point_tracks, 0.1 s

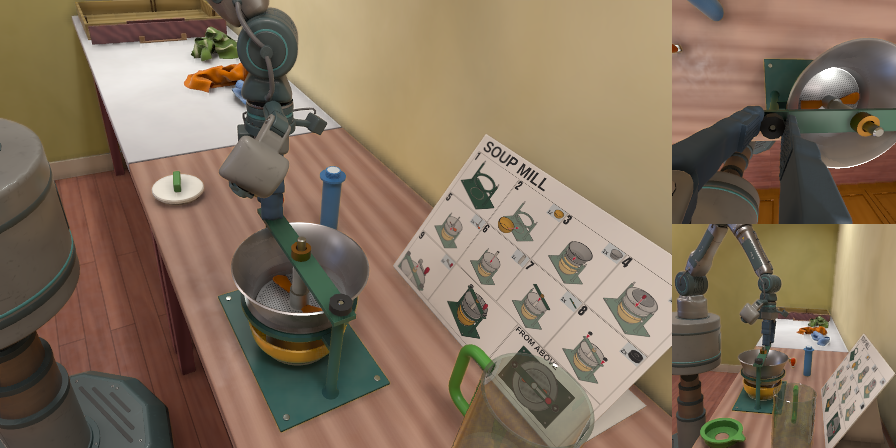R -99 -22 752, -6 83 55, 21 55 -81, 27. Camera 1413, 8 -80 -60
0: (269.5, 136.4, 0.686)
1: (269.2, 201.0, 0.771)
2: (272.3, 216.9, 0.733)

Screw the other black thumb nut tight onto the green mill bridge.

0: (269.1, 136.8, 0.686)
1: (268.3, 199.4, 0.776)
2: (272.2, 219.4, 0.728)
